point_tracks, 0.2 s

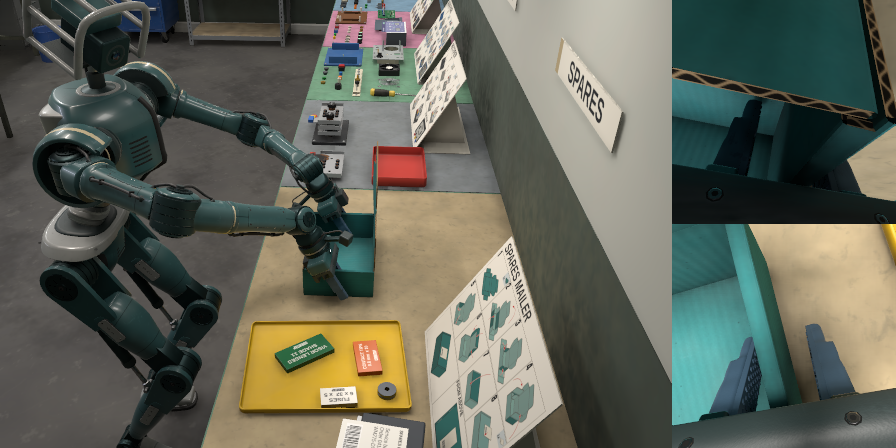R 17 153 1466, 48 77 42, -11 53 -84, 35. L 33 16 1673, 50 75 43, 7 -53 84, 36. Base. Camera 944, 0 -84 -54
0: (317.2, 249.5, 1.415)
1: (343.3, 280.6, 1.489)
2: (341.0, 295.0, 1.442)
10: (324.9, 194.5, 1.621)
11: (347.9, 223.4, 1.696)
12: (346.8, 234.6, 1.650)
base: (0.000, 0.000, 0.000)

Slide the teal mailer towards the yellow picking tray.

0: (318.1, 240.0, 1.399)
1: (344.2, 267.5, 1.489)
2: (340.3, 291.6, 1.412)
10: (325.2, 184.4, 1.606)
11: (347.5, 212.1, 1.694)
12: (345.8, 228.2, 1.625)
